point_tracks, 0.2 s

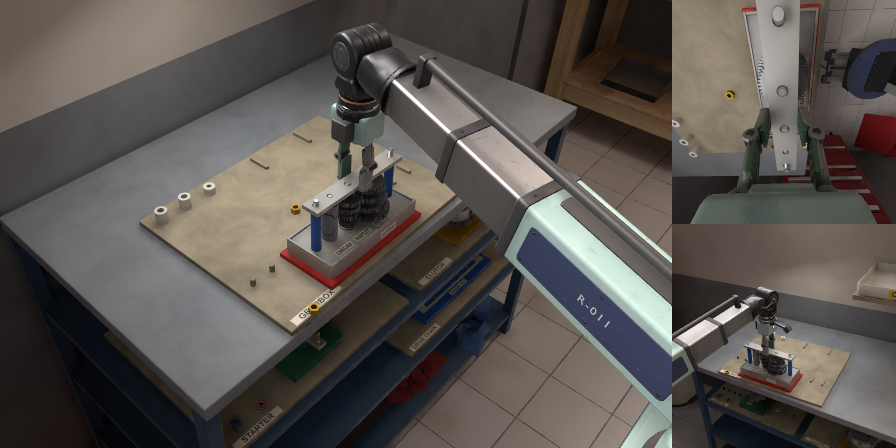R 32 -81 1113, -2 76 65, 75 45 -49, 34. Base. Camera 826, 1 -75 -66
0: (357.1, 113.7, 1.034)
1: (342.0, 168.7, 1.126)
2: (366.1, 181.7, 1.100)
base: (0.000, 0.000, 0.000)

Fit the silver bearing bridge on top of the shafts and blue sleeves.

0: (357.5, 114.8, 1.034)
1: (345.1, 170.5, 1.124)
2: (364.6, 181.1, 1.102)
